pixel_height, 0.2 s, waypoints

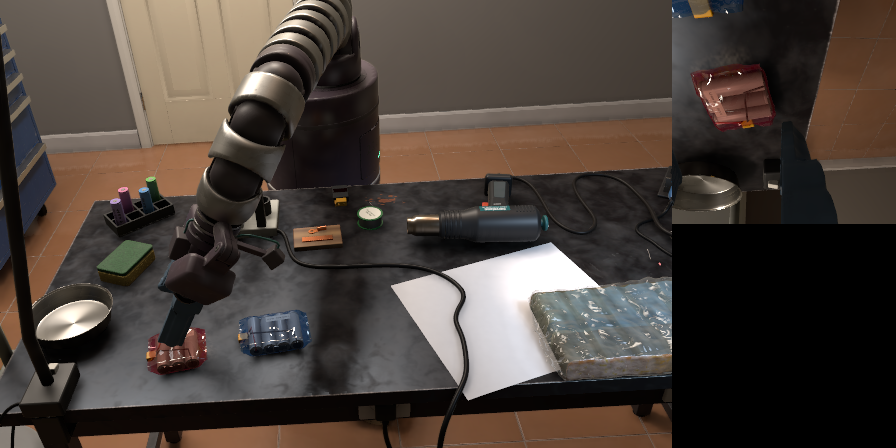R -273 648 698, -45 88 -13, 24 -2 -97, 96. Camera 737, -3 56 83, 100 5 0

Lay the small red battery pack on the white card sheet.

R171333089500500500500
